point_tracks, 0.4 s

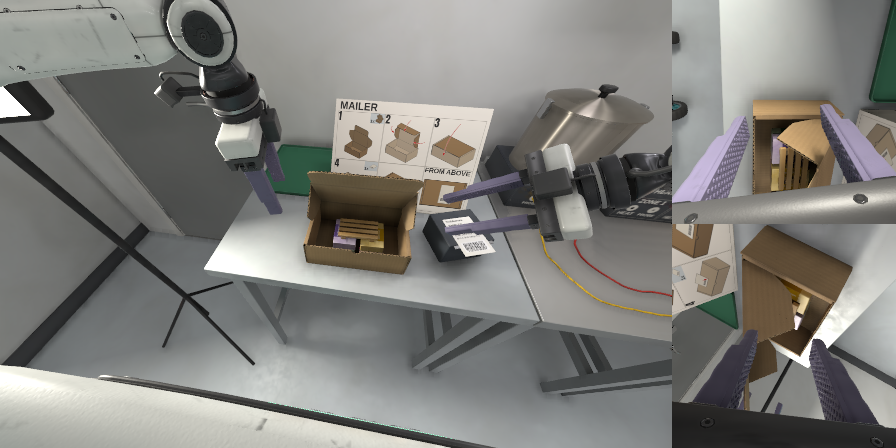R 221 -19 424, -68 17 72, -10 94 -32, 55. L -119 -65 447, 7 54 84, -7 -84 54, 75. Base. Head 9 49. Camera 1369, 0 -66 -75
0: (535.3, 196.3, 0.338)
1: (450.5, 195.0, 0.436)
2: (453.2, 231.6, 0.412)
10: (252.3, 138.9, 0.346)
11: (277.0, 173.4, 0.472)
12: (273.3, 209.4, 0.421)
base: (0.000, 0.000, 0.000)
head: (0.150, 0.852)

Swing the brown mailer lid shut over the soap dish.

0: (531.1, 192.5, 0.376)
1: (450.6, 176.6, 0.426)
2: (451.7, 214.3, 0.409)
10: (258.2, 125.7, 0.346)
11: (282.2, 166.7, 0.471)
12: (268.7, 200.4, 0.416)
